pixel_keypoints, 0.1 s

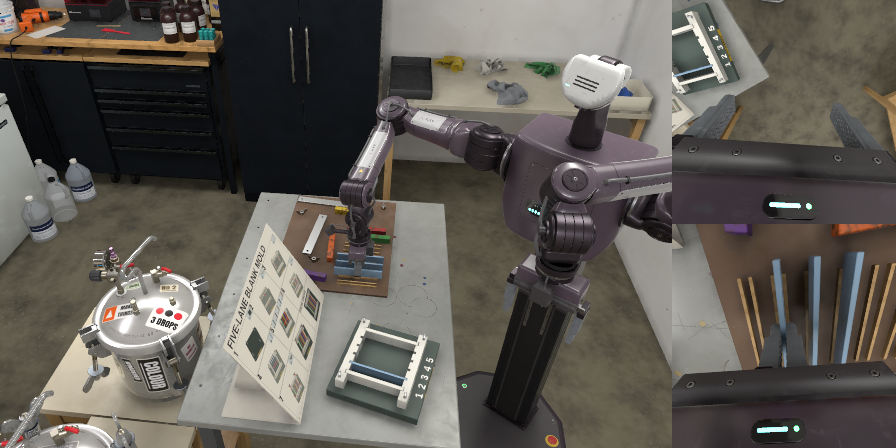R 67 142 1632, 0 78 62, 14 -62 77, 5. L 374 176 993, 1 78 62, 76 40 -51, 110. Base. Camera 1162, -1 -78 -62

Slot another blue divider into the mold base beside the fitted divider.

R522517495520565497521560493 L715570500734667500668616500 B500500500
